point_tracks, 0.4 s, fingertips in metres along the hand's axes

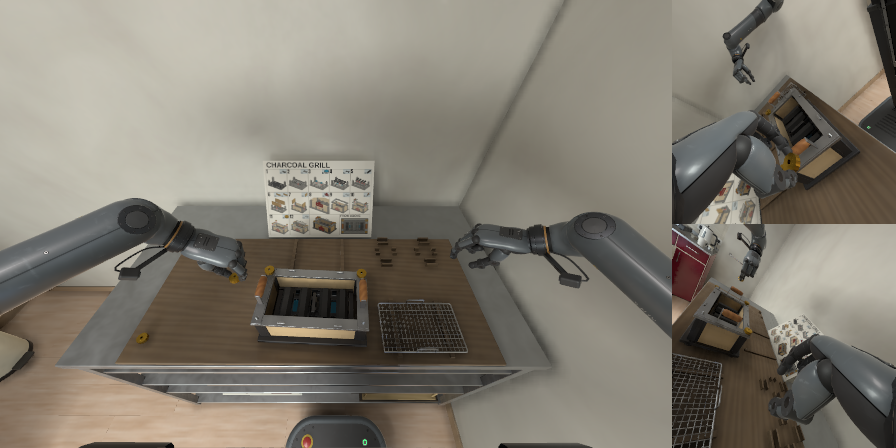R 328 87 570, -26 57 78, -82 -56 13, 21, tips 17 21 124, 26 72 125, 6 44 74, -13 40 66. L -241 120 539, 6 60 79, -100 2 6, 11, tips 16 -27 123, 25 -62 125, 6 -45 63, -14 -43 57. Base. Head 0 45. Camera 693, 0 -71 -71
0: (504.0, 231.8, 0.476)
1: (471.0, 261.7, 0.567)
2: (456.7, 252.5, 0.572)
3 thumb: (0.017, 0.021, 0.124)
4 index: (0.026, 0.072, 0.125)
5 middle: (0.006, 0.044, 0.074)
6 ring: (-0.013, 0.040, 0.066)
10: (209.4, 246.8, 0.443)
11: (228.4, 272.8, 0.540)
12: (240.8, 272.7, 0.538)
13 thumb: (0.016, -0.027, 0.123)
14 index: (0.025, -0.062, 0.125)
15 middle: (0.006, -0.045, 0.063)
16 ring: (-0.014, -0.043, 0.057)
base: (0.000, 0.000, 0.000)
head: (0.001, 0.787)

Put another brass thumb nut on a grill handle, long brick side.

0: (504.0, 231.9, 0.476)
1: (470.9, 261.7, 0.567)
2: (456.8, 252.6, 0.572)
3 thumb: (0.016, 0.020, 0.124)
5 middle: (0.006, 0.044, 0.075)
10: (258.0, 246.3, 0.437)
11: (272.4, 273.6, 0.532)
12: (280.3, 274.5, 0.528)
13 thumb: (0.019, -0.038, 0.121)
14 index: (0.024, -0.052, 0.122)
15 middle: (0.006, -0.044, 0.064)
16 ring: (-0.013, -0.042, 0.057)
head: (0.002, 0.789)
